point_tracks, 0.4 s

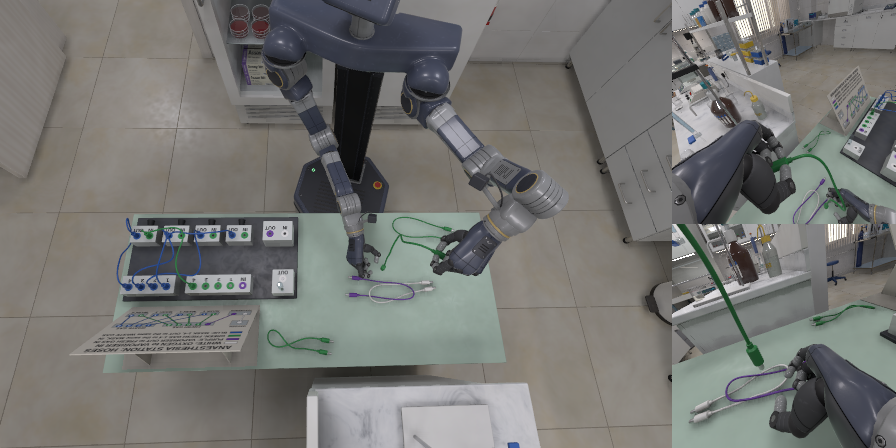R 132 151 1190, 66 59 47, -48 81 -33, 16, tips 17 25 106, 17 69 108, 6 43 74, -10 40 66, -22 39 60. L 216 68 765, -40 16 90, 43 -83 34, 2, tips 18 -34 106, 19 -57 107, 6 -45 63, -10 -43 56, -22 -42 51. Base. Camera 1963, 4 -36 -93
0: (351.3, 247.8, 1.134)
1: (376.3, 262.9, 1.196)
2: (371.6, 271.9, 1.184)
3: (0.017, 0.025, 0.106)
4: (0.017, 0.069, 0.108)
5: (0.006, 0.043, 0.074)
6: (-0.010, 0.040, 0.066)
7: (-0.022, 0.039, 0.060)
10: (476.3, 248.9, 0.657)
11: (435.9, 249.8, 0.769)
12: (432.5, 258.4, 0.762)
13: (0.018, -0.034, 0.106)
14: (0.019, -0.057, 0.107)
15: (0.006, -0.045, 0.063)
16: (-0.010, -0.043, 0.056)
17: (-0.022, -0.042, 0.051)
base: (0.000, 0.000, 0.000)

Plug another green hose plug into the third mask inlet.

0: (351.4, 247.8, 1.134)
1: (376.4, 262.9, 1.196)
2: (371.6, 271.9, 1.184)
7: (-0.021, 0.039, 0.060)
10: (476.9, 248.9, 0.653)
11: (436.0, 249.9, 0.765)
12: (432.8, 257.8, 0.758)
13: (0.019, -0.040, 0.104)
14: (0.020, -0.050, 0.104)
16: (-0.010, -0.044, 0.056)
17: (-0.021, -0.042, 0.051)
